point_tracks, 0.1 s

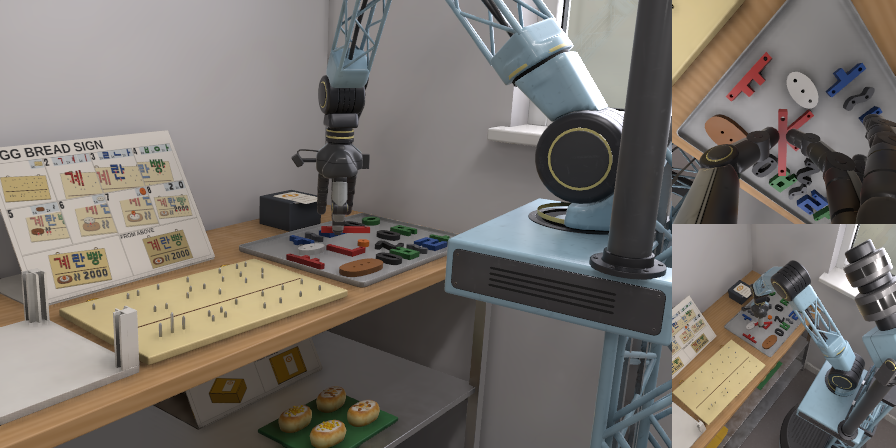R 3 -5 1640, -3 96 27, -6 -27 96, 8, tips 0 -18 176, 30 108 169, 0 13 178, -30 108 169. Camera 490, 3 -97 -25
0: (338.1, 167.0, 1.608)
1: (336.8, 222.4, 1.627)
2: (336.0, 219.0, 1.654)
3: (0.000, -0.018, 0.176)
4: (0.030, 0.108, 0.169)
5: (0.000, 0.013, 0.178)
6: (-0.030, 0.108, 0.169)

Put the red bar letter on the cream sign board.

0: (321.5, 171.4, 1.554)
1: (321.8, 228.1, 1.576)
2: (318.5, 225.7, 1.594)
3: (0.000, -0.015, 0.174)
4: (0.030, 0.107, 0.169)
5: (0.000, 0.008, 0.176)
6: (-0.030, 0.108, 0.168)
